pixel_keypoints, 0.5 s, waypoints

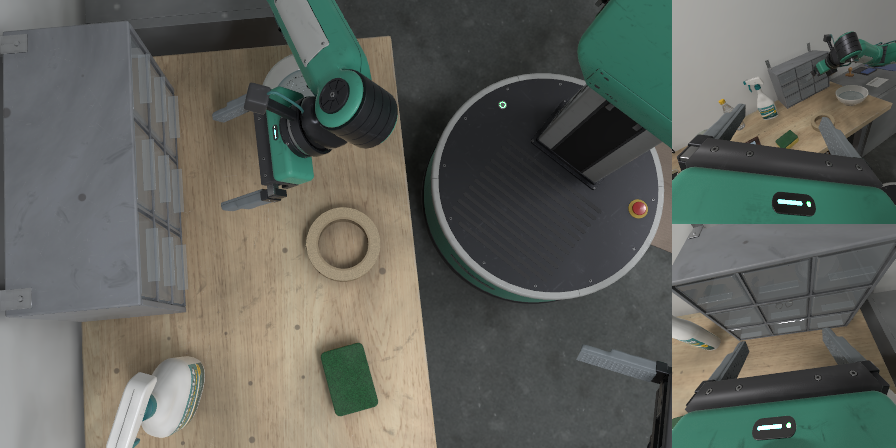R -139 -83 868, -78 21 59, -13 -98 18, 110. L 245 183 669, -93 -26 25, 36 -75 56, 110. Camera 1892, -1 -17 -99

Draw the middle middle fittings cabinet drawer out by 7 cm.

R461371500395478502389334500 L864832500753687500733858499
